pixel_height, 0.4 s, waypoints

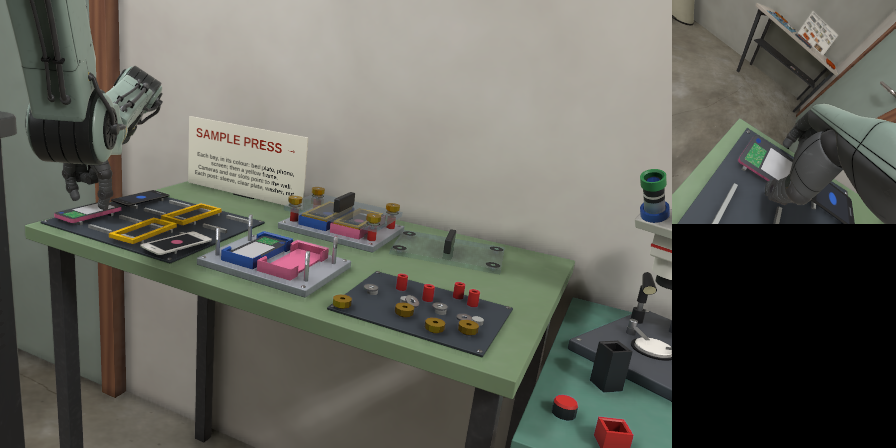R -471 388 1242, 0 100 0, -86 0 51, 41, tips 20 15 149, 19 97 150, 8 52 89, -14 49 79. Camera 431, 3 31 95, 100 -8 0

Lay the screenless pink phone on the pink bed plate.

R087206022500500500499t500500500i500500500m500500500r500500499
